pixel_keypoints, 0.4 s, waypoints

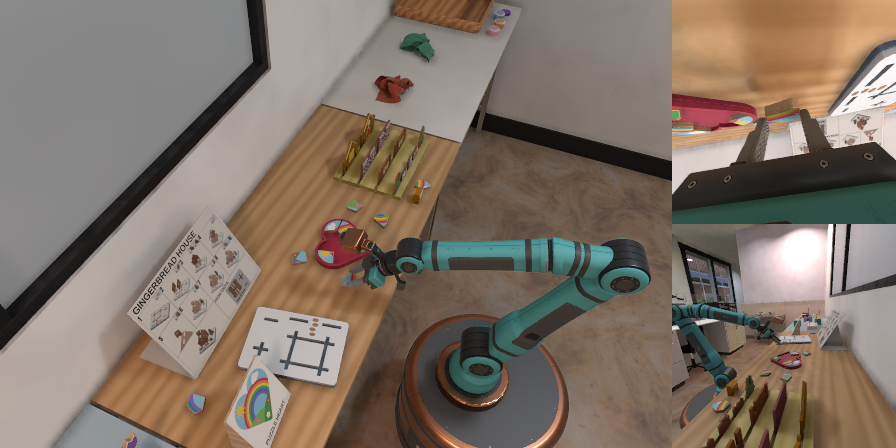R 50 167 1704, -73 34 59, -20 73 -66, 44. Base. Camera 1453, 1 -66 -75

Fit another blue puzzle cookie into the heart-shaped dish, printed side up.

R524508556497519549495538554 B500500500
